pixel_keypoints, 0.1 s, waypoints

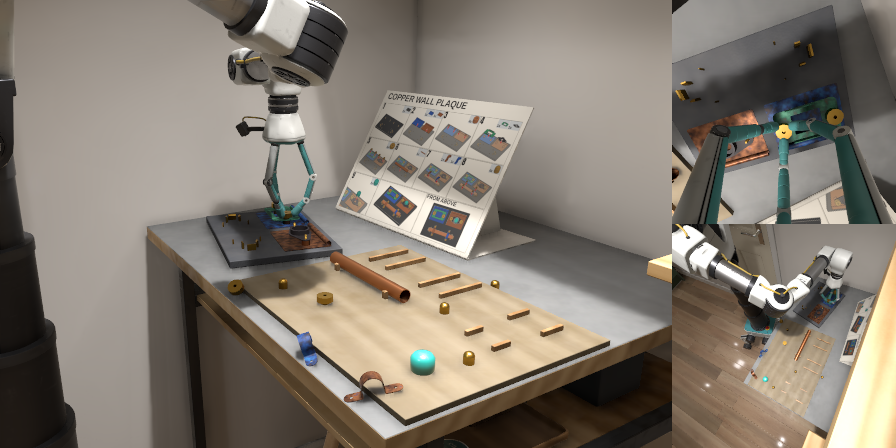R -103 -27 1320, 0 96 30, 48 -26 84, 18, tips 0 -15 198, 13 7 199, -14 8 199. Base. Camera 406, -1 -96 -29

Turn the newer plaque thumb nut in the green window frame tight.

R448394500444480508455478491t500516495i476493491m522486490 B500500500
